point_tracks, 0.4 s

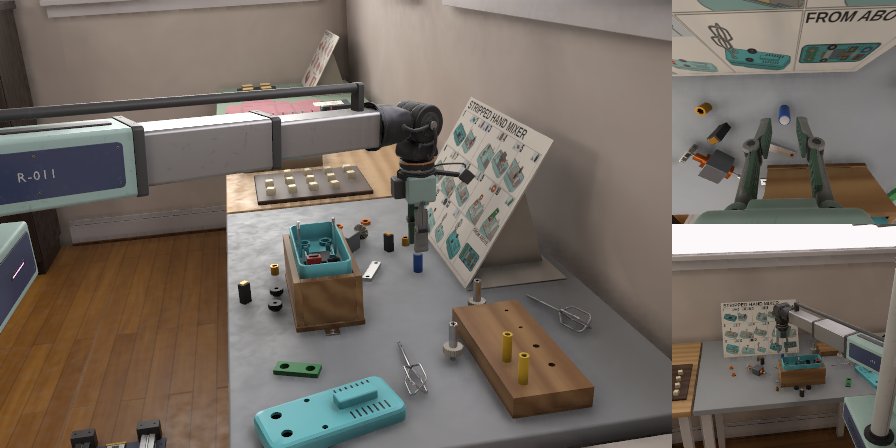R 156 30 1277, 6 93 36, 16 35 -92, 32. Base. Camera 562, -5 -93 -36
0: (416.2, 178.5, 1.233)
1: (413.3, 233.9, 1.301)
2: (420.8, 244.0, 1.253)
base: (0.000, 0.000, 0.000)

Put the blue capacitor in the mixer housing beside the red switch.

0: (415.6, 182.1, 1.235)
1: (412.8, 237.2, 1.303)
2: (420.2, 247.5, 1.255)
